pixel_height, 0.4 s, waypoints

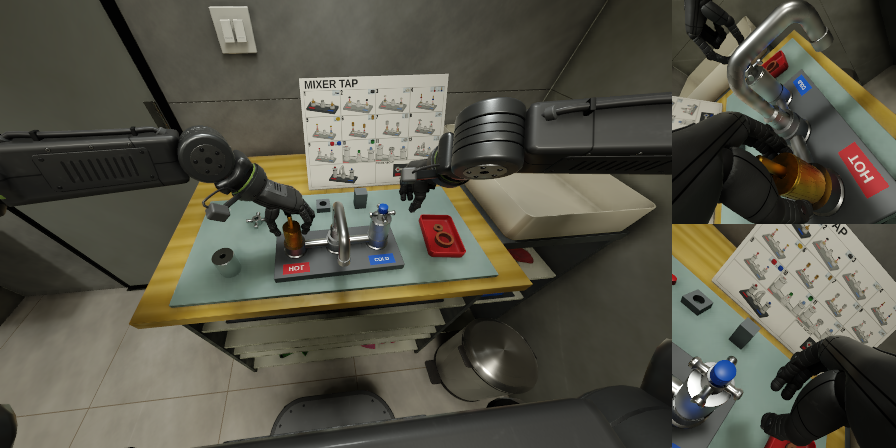R 148 301 332, 0 100 0, -9 0 100, 20, tips 13 23 105, 20 56 105, 5 56 105, -8 34 55, -18 33 50. L -92 349 298, -2 100 0, -97 -2 -23, 40, tips 13 -13 105, 20 -65 105, 5 -66 105, -8 -33 55, -18 -33 50. Base. Head -6 48. Camera 445, 0 74 67, 100 0 0

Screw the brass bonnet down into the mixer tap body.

R409200143500500499500t500500500i500500500m500500500r500500500l500500500 L291228098501394498499t501500500m500500500r501500500l500500500 B500500500
